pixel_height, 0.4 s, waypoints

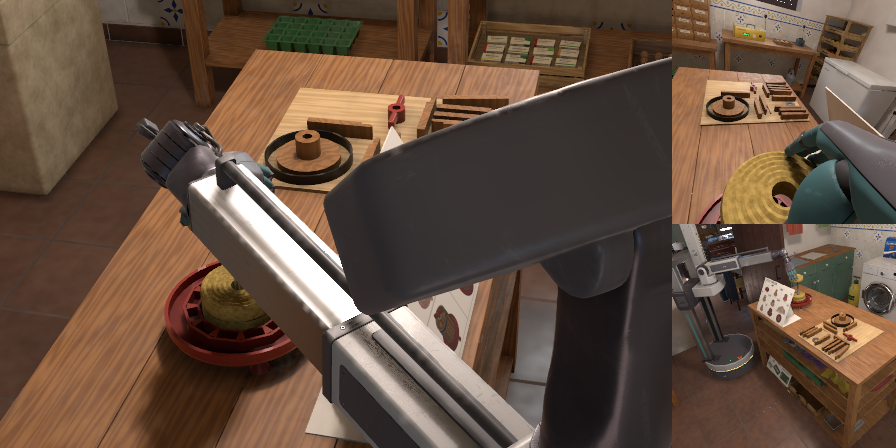R -206 883 1298, -25 91 34, 78 -2 62, 93, tips 16 -16 119, 21 102 119, 4 113 120, -13 113 116, -29 98 100. Base. Camera 1137, -3 58 81, 100 5 0

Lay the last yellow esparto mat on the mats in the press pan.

R227209229511500499499t492518502i500500500m502481503r499489504l502497501 B500500500
